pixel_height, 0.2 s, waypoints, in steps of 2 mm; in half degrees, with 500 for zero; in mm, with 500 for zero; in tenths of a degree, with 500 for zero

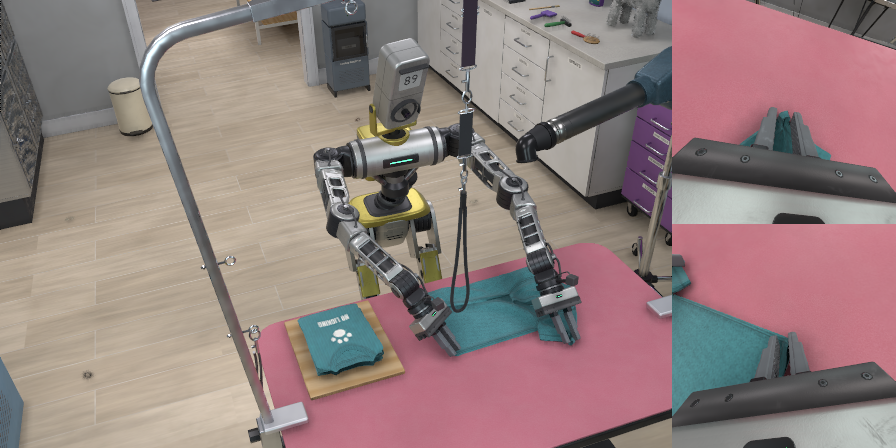R 204 1272 1234, 55 71 -44, -62 0 -78, 14. L 510 1273 1253, 26 64 -73, -94 0 -33, 21. Base. Camera 2189, -4 57 82, 100 8 0

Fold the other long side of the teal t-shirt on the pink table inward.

R453348457500500501496 L569337457500500501494
